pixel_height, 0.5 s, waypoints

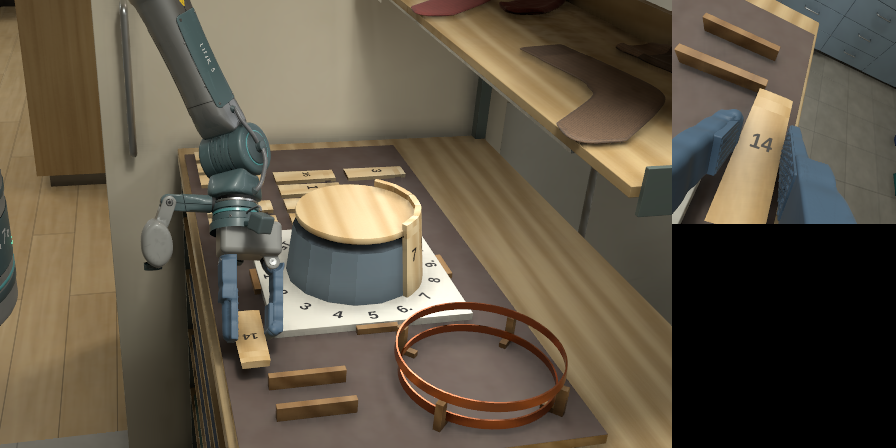R -100 645 924, 7 72 -69, -96 -13 -24, 38. Base. Camera 701, 2 46 89, 100 -5 0

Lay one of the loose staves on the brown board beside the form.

R236337044500500500490 B500500500
